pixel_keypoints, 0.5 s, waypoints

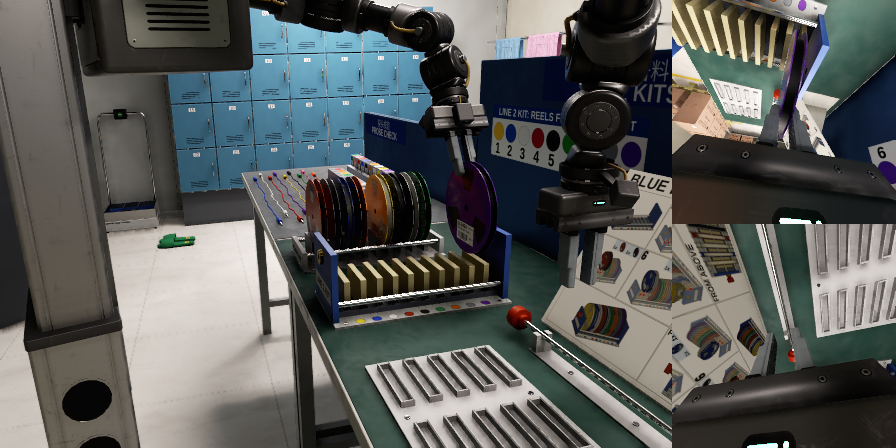R 325 70 698, 3 96 28, -97 10 -23, 22. L 243 -104 979, 15 96 -22, 97 -10 23, 14. Base. Camera 413, -3 -96 -28

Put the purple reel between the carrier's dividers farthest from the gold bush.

R749445499752573500725579500 L614349508633435507620437509 B500500500
